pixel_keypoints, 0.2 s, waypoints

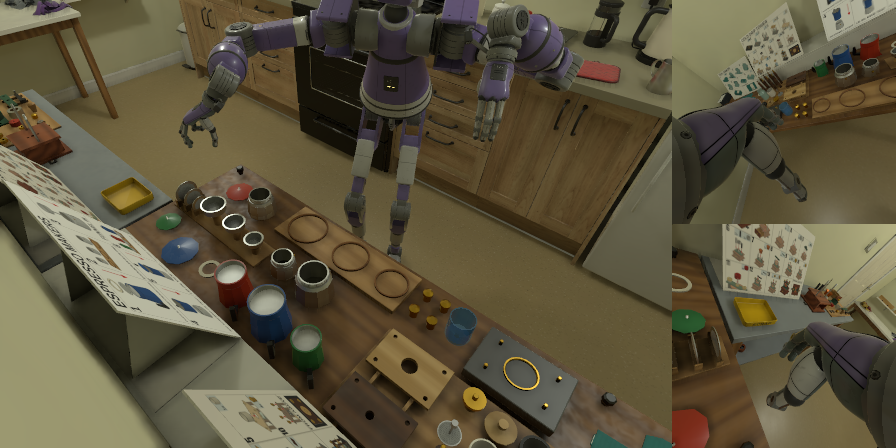R -418 -253 1258, 0 72 70, -100 -4 4, 62, tips 15 8 124, 24 83 126, 6 86 125, -10 40 66. L 347 -245 978, 0 72 69, 26 -67 69, 96, tips 15 12 123, 21 -106 124, 4 -106 125, -13 -107 122. Base. Camera 832, 0 -72 -70

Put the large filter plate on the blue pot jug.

R357327502376379503357379502t500512500i500488500m500488500r500500500 L671286512657339510657374512 B500500500
